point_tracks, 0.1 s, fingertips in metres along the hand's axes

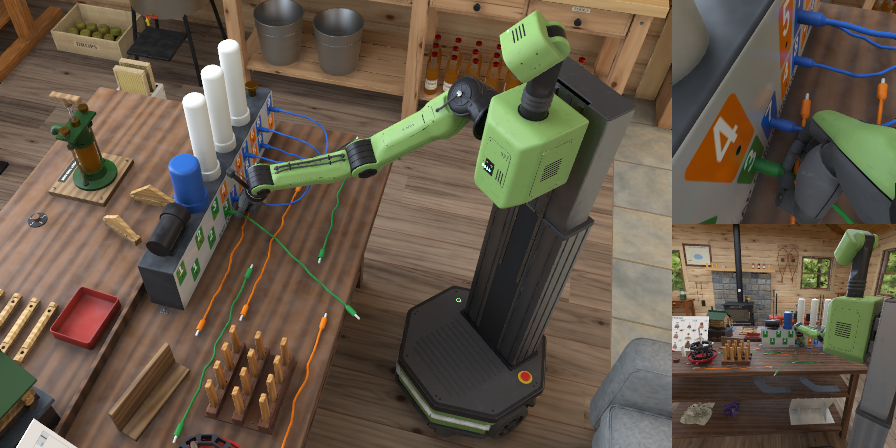R -288 -20 1993, -51 74 43, 25 -35 90, 0, tips 15 39 106, 19 55 109, 7 46 63, -10 43 56. Base. Camera 2345, 0 -65 -76
0: (256.1, 184.9, 1.941)
1: (235.9, 217.3, 1.984)
2: (238.5, 215.0, 2.002)
3 thumb: (0.015, 0.039, 0.106)
4 index: (0.019, 0.055, 0.109)
5 middle: (0.007, 0.046, 0.063)
6 ring: (-0.010, 0.043, 0.056)
base: (0.000, 0.000, 0.000)

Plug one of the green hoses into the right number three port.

0: (256.4, 184.1, 1.940)
1: (235.8, 216.4, 1.982)
2: (238.3, 214.1, 2.000)
3 thumb: (0.018, 0.044, 0.102)
4 index: (0.020, 0.050, 0.104)
5 middle: (0.007, 0.045, 0.068)
6 ring: (-0.010, 0.041, 0.060)
